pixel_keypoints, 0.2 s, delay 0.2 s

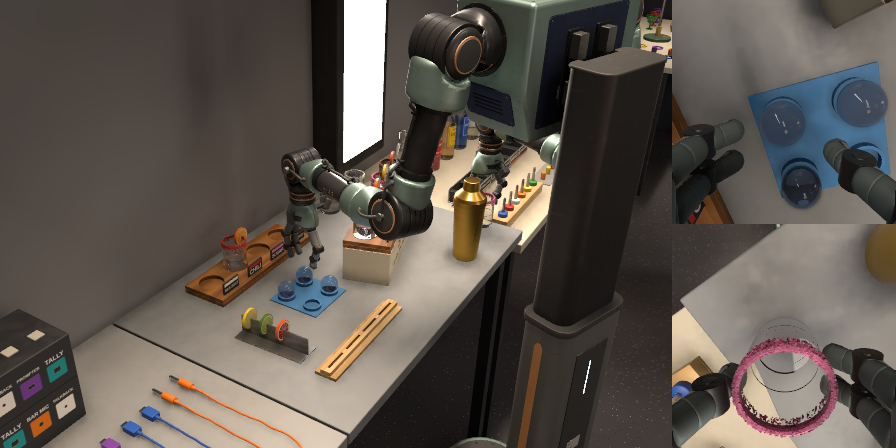R 394 -58 1931, 0 88 47, -89 22 -40, 52, tips 0 -35 145, 12 33 147, -12 34 147. L -76 76 1712, 0 88 48, 63 37 -68, 53, tips 0 36 146, 12 -35 147, -12 -35 147. Base. Camera 970, 0 -88 -48

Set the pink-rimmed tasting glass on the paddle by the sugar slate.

R650402499654461497637467501t500506499i500495499m500495499 L466479500478557499457536501t500500500i500499500m500500500 B500500500
